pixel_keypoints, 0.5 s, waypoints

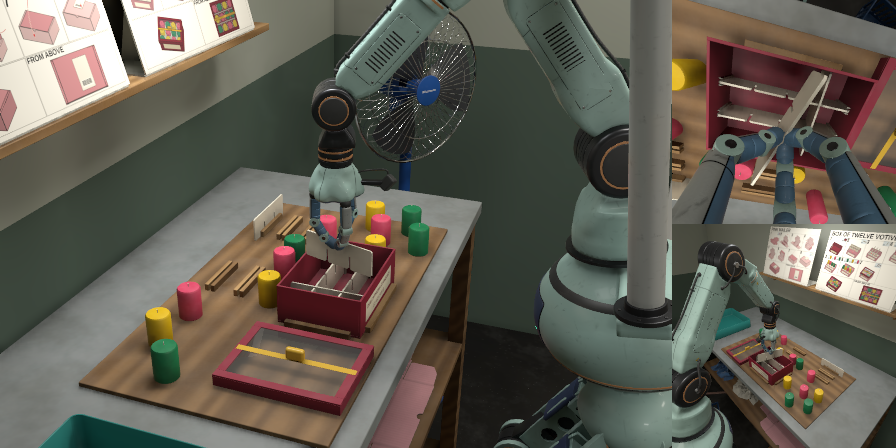R 3 30 1408, 2 90 44, -60 36 -71, 0, tips 0 -8 146, 5 4 146, -5 4 146. Base. Camera 776, 0 -90 -44

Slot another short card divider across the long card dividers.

R500448506507529517496550495t500527482i470480471m530481472
